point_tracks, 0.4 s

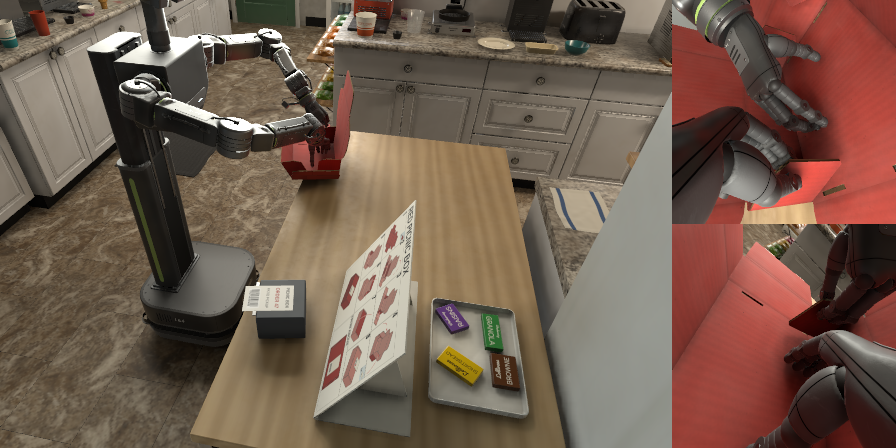R -72 -242 1658, -1 76 65, 25 -63 74, 81, tips 13 -7 103, 18 89 104, 3 90 105, -11 90 102, -24 88 86. L -51 -344 1708, 36 61 71, -41 -59 70, 0, tips 13 -32 104, 20 -42 104, 7 -42 104, -9 -36 47, -18 -35 42. Base. Camera 1757, 3 -77 -63
0: (314.6, 127.2, 1.580)
1: (311.2, 164.0, 1.620)
2: (319.0, 149.7, 1.695)
3: (0.013, -0.007, 0.103)
4: (0.018, 0.089, 0.104)
5: (0.003, 0.090, 0.105)
6: (-0.011, 0.090, 0.102)
7: (-0.024, 0.088, 0.086)
10: (308.6, 106.6, 1.623)
11: (320.3, 130.5, 1.715)
12: (322.4, 132.9, 1.701)
13: (0.013, -0.032, 0.104)
14: (0.020, -0.042, 0.104)
15: (0.007, -0.042, 0.104)
16: (-0.009, -0.036, 0.047)
17: (-0.018, -0.035, 0.042)
base: (0.000, 0.000, 0.000)

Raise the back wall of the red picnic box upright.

0: (314.8, 120.9, 1.554)
1: (309.9, 158.2, 1.596)
2: (319.1, 144.1, 1.669)
3: (0.014, -0.007, 0.103)
5: (0.002, 0.092, 0.105)
7: (-0.023, 0.088, 0.086)
10: (309.1, 106.9, 1.624)
11: (320.6, 130.9, 1.717)
12: (322.7, 133.2, 1.703)
13: (0.019, -0.053, 0.094)
14: (0.018, -0.036, 0.101)
15: (0.004, -0.029, 0.097)
16: (-0.009, -0.035, 0.047)
